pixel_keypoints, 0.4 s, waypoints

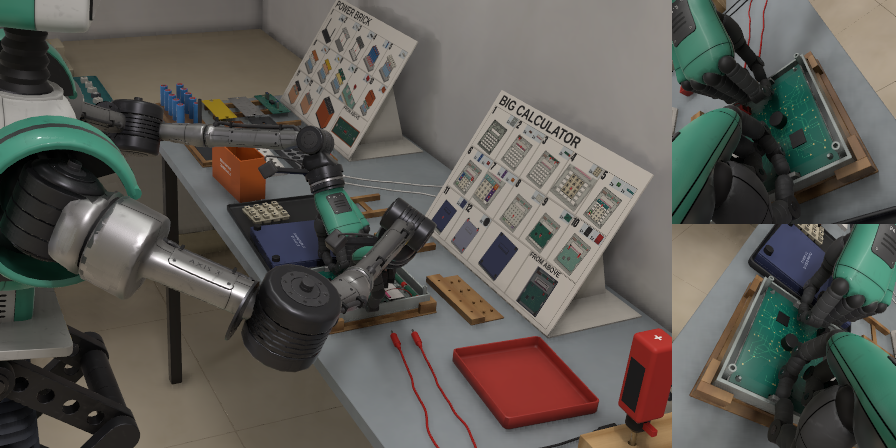R 46 134 1529, -5 90 43, -30 -42 86, 0, tips 18 38 105, 22 52 108, 6 44 65, -10 42 59, -22 41 53. L -6 80 1631, -6 89 45, -51 -42 75, 0, tips 18 -38 105, 20 -53 108, 7 -45 65, -10 -42 58, -22 -41 53. Base. Camera 1618, 5 -90 -44

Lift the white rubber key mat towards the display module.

R534522499531626499527617499t502511494i499488492m500500499r500501498l500501499 L500472499493562499499570499t502488494i501511493m500500498r500499499l500500499 B500500500
